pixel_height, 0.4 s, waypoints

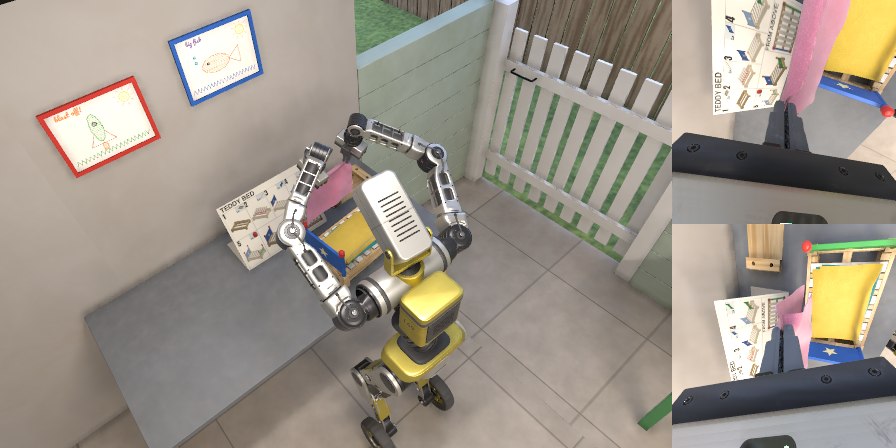R -48 1176 1365, -22 94 26, 79 33 -52, 2. L -190 1176 1234, -30 92 26, 63 39 -67, 2. Base. Camera 1606, -6 75 66, 100 7 0

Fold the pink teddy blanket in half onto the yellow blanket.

R349154405500502500501 L311181401500503497501 B500500500
